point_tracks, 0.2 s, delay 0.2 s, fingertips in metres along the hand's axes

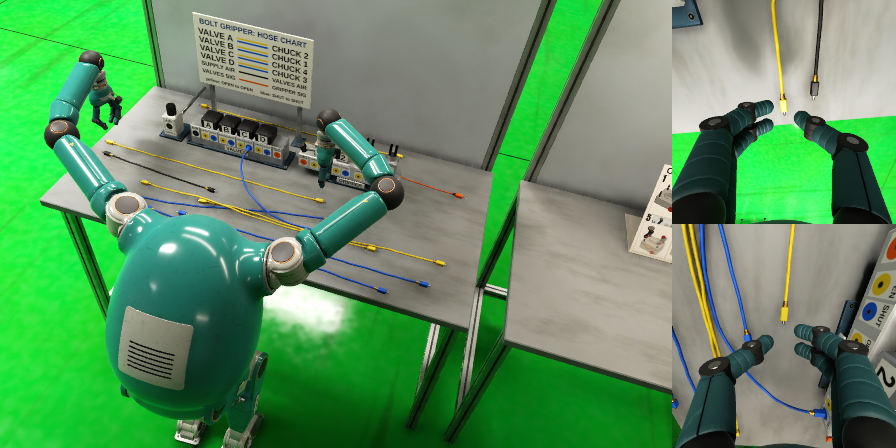R -41 -143 1767, -9 68 73, 15 -71 69, 22, tips 0 -20 145, 12 19 146, -12 19 146. L -785 -349 1883, -7 68 73, -43 64 -64, 22, tips 0 20 145, 12 -19 146, -12 -19 146. Base. Camera 1293, 8 -68 -73
0: (325.0, 150.0, 1.680)
1: (321.2, 183.1, 1.752)
2: (323.4, 174.5, 1.782)
3 thumb: (0.000, -0.020, 0.145)
4 index: (0.012, 0.019, 0.146)
5 middle: (-0.012, 0.019, 0.146)
10: (99.4, 92.2, 1.795)
11: (103.7, 125.1, 1.869)
12: (112.2, 118.8, 1.896)
13 thumb: (0.000, 0.020, 0.145)
14 index: (0.012, -0.019, 0.146)
15 middle: (-0.012, -0.019, 0.146)
base: (0.000, 0.000, 0.000)

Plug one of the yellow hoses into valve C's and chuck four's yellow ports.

0: (322.8, 154.2, 1.693)
1: (318.0, 186.7, 1.766)
2: (322.1, 178.5, 1.795)
3 thumb: (0.000, -0.021, 0.145)
5 middle: (-0.012, 0.020, 0.146)
10: (93.9, 96.7, 1.815)
11: (98.7, 129.3, 1.889)
12: (105.7, 122.5, 1.917)
